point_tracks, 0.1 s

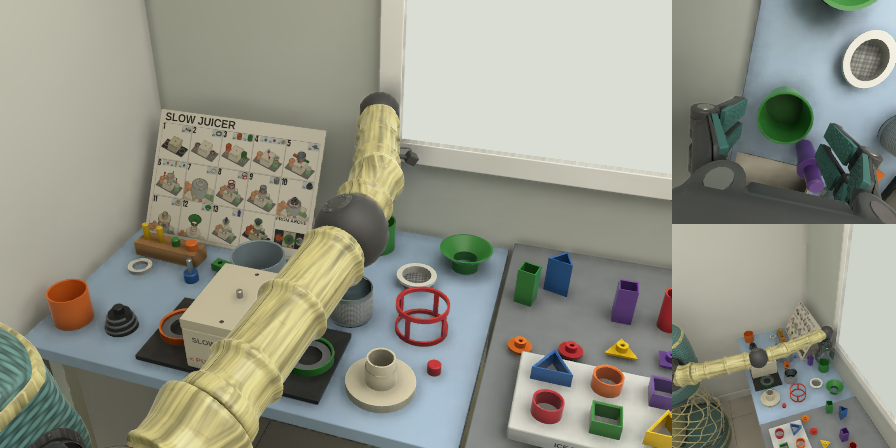R 95 -37 1613, 2 86 52, -32 49 -81, 96. Base. Camera 926, -1 -85 -53
0: (377.7, 159.1, 1.551)
1: (383.7, 195.0, 1.660)
2: (369.6, 219.3, 1.567)
base: (0.000, 0.000, 0.000)

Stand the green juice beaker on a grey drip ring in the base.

0: (378.2, 165.3, 1.559)
1: (384.2, 200.6, 1.668)
2: (370.2, 225.2, 1.574)
